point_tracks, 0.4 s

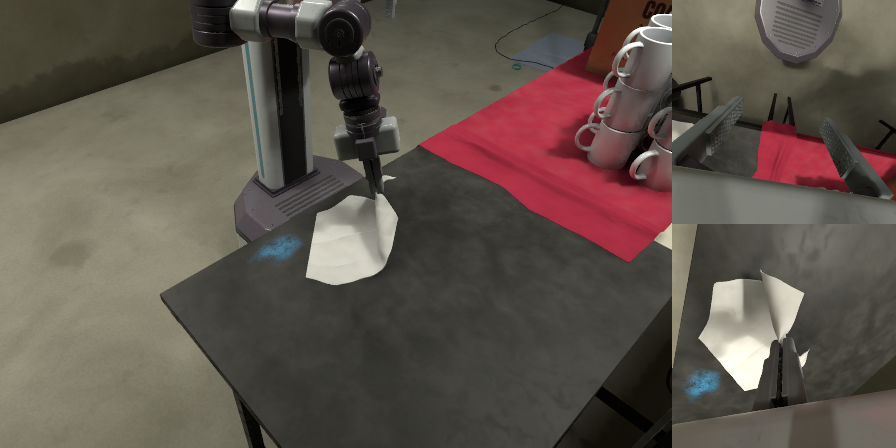R 80 -57 925, 22 82 53, 97 -13 -20, 2. L 85 -476 1137, 0 72 69, 75 -46 48, 104. Camera 1407, 0 -73 -69
0: (365.4, 134.3, 0.862)
1: (371.5, 193.4, 0.928)
2: (382.9, 191.8, 0.923)
10: (374.9, -39.1, 1.055)
11: (390.4, 10.9, 1.167)
12: (352.4, 24.5, 1.107)

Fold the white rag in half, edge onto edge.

0: (306.0, 155.0, 0.899)
1: (334.1, 206.6, 0.956)
2: (343.0, 203.0, 0.948)
10: (374.7, -38.8, 1.055)
11: (390.2, 11.1, 1.167)
12: (352.2, 24.8, 1.107)
